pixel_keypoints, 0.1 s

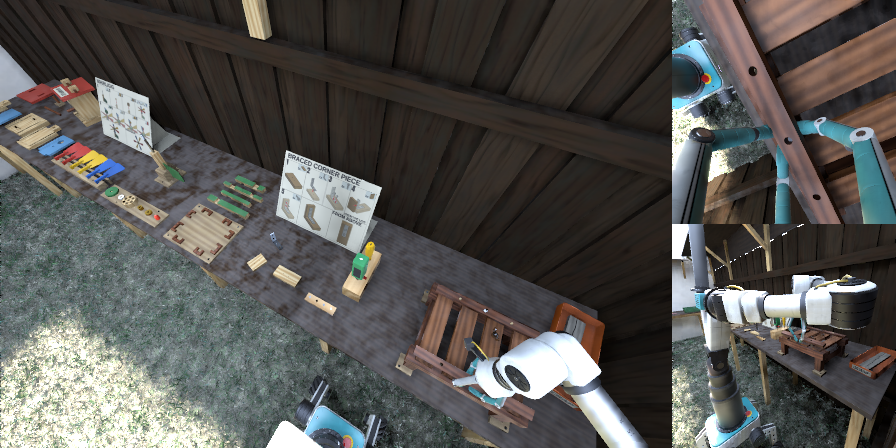R 357 432 732, 0 58 82, 100 -7 5, 16, tips 0 -13 198, 15 7 198, -13 6 197. Base. Camera 989, -1 -57 -82

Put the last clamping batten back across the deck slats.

R650729499625737500635735499t500500501i498500500m499503501 B500500500
